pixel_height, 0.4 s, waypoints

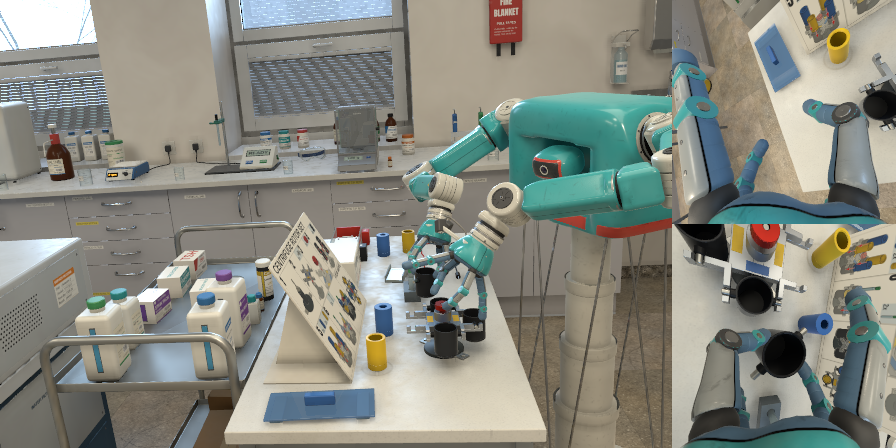R 174 541 1406, -33 86 -40, -78 -1 62, 43, tips 0 -28 123, 81 0 119, 0 29 123, -86 0 117. L 162 470 1086, -64 76 -10, -16 0 99, 58, tips 0 36 123, 96 0 109, 0 -36 124, -96 0 108. Base. Camera 679, -2 28 96, 100 8 0

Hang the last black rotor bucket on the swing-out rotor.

R414259187500466500486t500518493i496500502m500475488r500500500 L441295209500499500501t500500500i499500501m500500500r500500500 B501500500
